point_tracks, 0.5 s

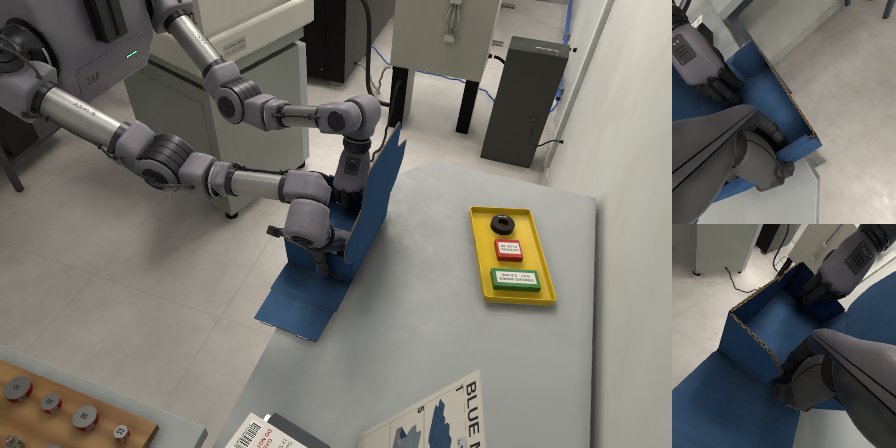R -19 98 1131, 3 81 58, 41 -54 73, 13, tips 16 41 123, 21 53 125, 5 83 126, -14 81 122, -32 66 111. L 31 -77 1276, 12 42 90, 33 -87 37, 7, tips 15 -39 122, 22 -60 123, 5 -61 122, -12 -44 56, -28 -40 51. Base. Camera 1695, 1 -70 -71
0: (324.1, 223.1, 1.061)
1: (323.3, 271.8, 1.119)
2: (329.6, 262.8, 1.143)
3: (0.016, 0.041, 0.123)
4: (0.021, 0.053, 0.125)
5: (0.005, 0.083, 0.126)
6: (-0.014, 0.081, 0.122)
7: (-0.032, 0.066, 0.111)
10: (342.0, 167.0, 1.168)
11: (349.1, 187.5, 1.281)
12: (345.6, 196.7, 1.271)
13: (0.015, -0.039, 0.122)
14: (0.022, -0.060, 0.123)
15: (0.005, -0.061, 0.122)
16: (-0.012, -0.044, 0.056)
17: (-0.028, -0.040, 0.051)
base: (0.000, 0.000, 0.000)

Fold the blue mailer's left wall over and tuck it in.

0: (322.6, 225.2, 1.072)
1: (321.9, 271.8, 1.134)
2: (325.7, 266.4, 1.149)
3: (0.020, 0.063, 0.112)
4: (0.020, 0.035, 0.117)
5: (0.005, 0.094, 0.129)
6: (-0.013, 0.081, 0.122)
10: (345.9, 155.9, 1.183)
11: (348.2, 188.2, 1.282)
12: (345.6, 193.9, 1.271)
13: (0.018, -0.063, 0.110)
14: (0.023, -0.059, 0.122)
15: (0.005, -0.059, 0.121)
16: (-0.012, -0.043, 0.056)
17: (-0.027, -0.040, 0.051)
base: (0.000, 0.000, 0.001)
